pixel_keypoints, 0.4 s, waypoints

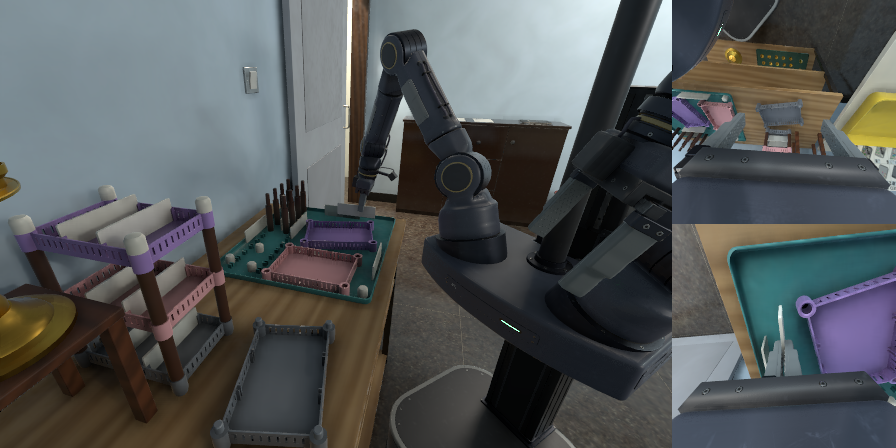R 91 -59 1145, -14 87 47, -29 42 -86, 3. L 236 26 336, -40 77 50, -29 42 -86, 110. Base. Camera 1273, 0 -90 -43

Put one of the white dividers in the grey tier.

R522431366517483370515485377 L822387499 B500500500
